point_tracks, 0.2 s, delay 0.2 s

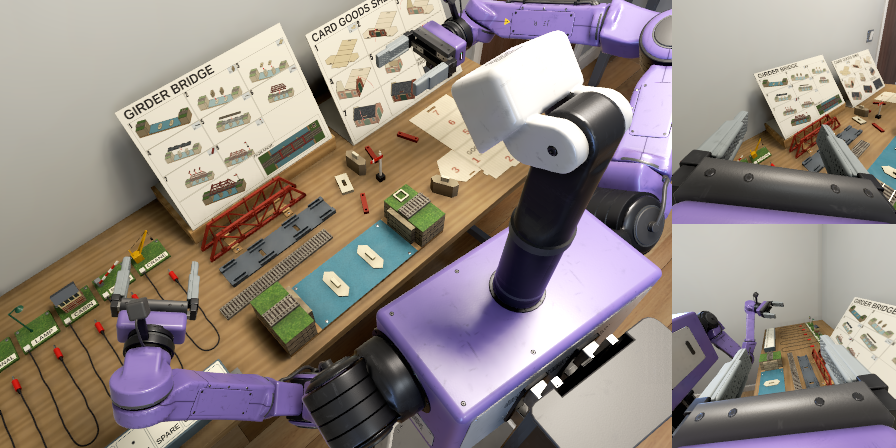R 119 -282 939, -79 57 -23, -60 -64 49, 94. L -285 75 823, -12 -74 66, 96 9 27, 94. Base. Camera 964, -9 -58 -81
0: (447.0, 39.8, 0.966)
1: (420.0, 86.7, 0.912)
2: (379.5, 56.5, 0.967)
10: (150.4, 334.1, 0.743)
11: (195.9, 271.2, 0.838)
12: (122.2, 266.4, 0.807)
base: (0.000, 0.000, 0.000)

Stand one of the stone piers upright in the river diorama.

0: (435.9, 49.3, 0.980)
1: (392.8, 87.3, 0.932)
2: (367.7, 56.6, 1.002)
10: (150.4, 334.1, 0.743)
11: (195.9, 271.3, 0.838)
12: (122.2, 266.4, 0.807)
base: (0.000, 0.000, -0.001)
